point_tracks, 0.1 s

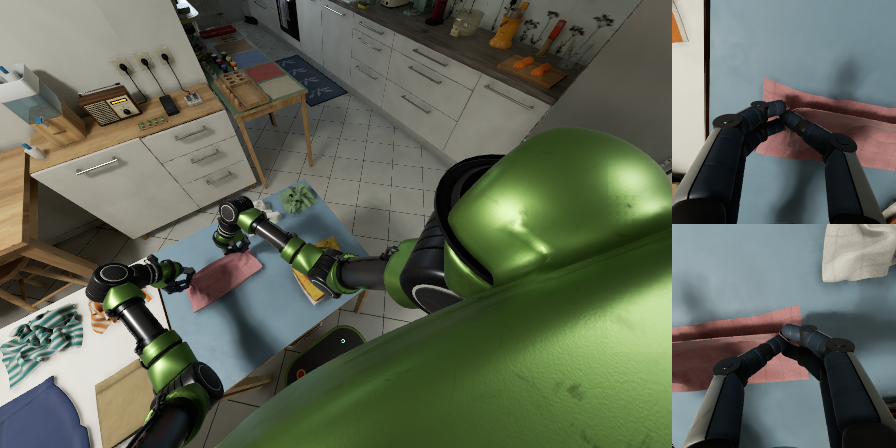R -363 95 848, -5 45 89, 80 -52 31, 0, tips 0 -5 143, 12 7 146, -12 3 144. L -522 203 779, -5 45 89, 71 -61 35, 0, tips 0 6 143, 12 -6 145, -12 -6 145. Base. Camera 1649, 0 -53 -85
0: (227.0, 235.3, 0.741)
1: (236.6, 249.6, 0.845)
2: (241.5, 246.7, 0.851)
3: (0.000, -0.005, 0.143)
4: (0.012, 0.007, 0.146)
5: (-0.012, 0.003, 0.144)
10: (163.2, 272.6, 0.672)
11: (187.7, 279.4, 0.783)
12: (182.2, 283.4, 0.776)
13: (0.000, 0.006, 0.143)
14: (0.012, -0.006, 0.145)
15: (-0.012, -0.006, 0.145)
base: (0.000, 0.000, 0.000)

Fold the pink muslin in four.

0: (227.6, 234.9, 0.759)
1: (237.2, 249.6, 0.862)
2: (242.0, 246.7, 0.868)
3: (0.000, 0.002, 0.139)
4: (0.012, -0.001, 0.142)
5: (-0.012, -0.002, 0.142)
10: (165.2, 271.2, 0.690)
11: (189.1, 278.6, 0.799)
12: (183.7, 282.6, 0.792)
13: (0.000, 0.000, 0.140)
14: (0.012, 0.000, 0.142)
15: (-0.012, -0.001, 0.143)
